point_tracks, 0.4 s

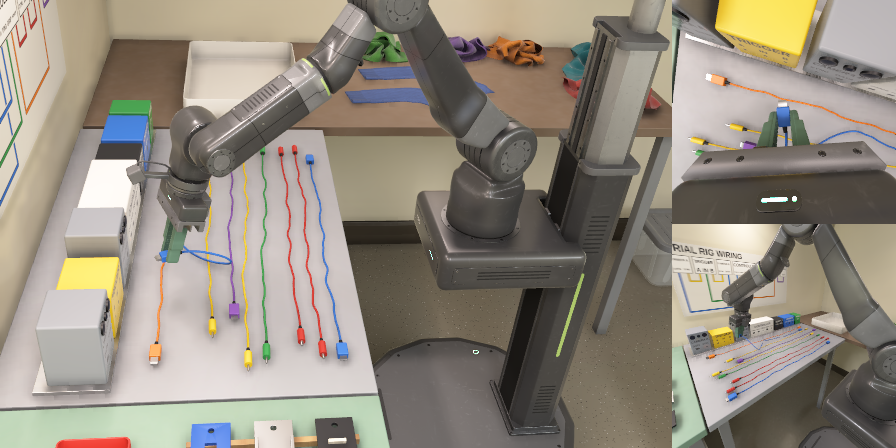R -285 47 1305, -29 85 43, -47 -52 71, 17. Base. Camera 1689, 6 -83 -56
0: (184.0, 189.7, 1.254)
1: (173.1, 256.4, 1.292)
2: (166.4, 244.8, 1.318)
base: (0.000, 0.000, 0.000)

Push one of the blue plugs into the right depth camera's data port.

0: (173.3, 184.8, 1.314)
1: (158.8, 242.7, 1.366)
2: (159.4, 236.3, 1.382)
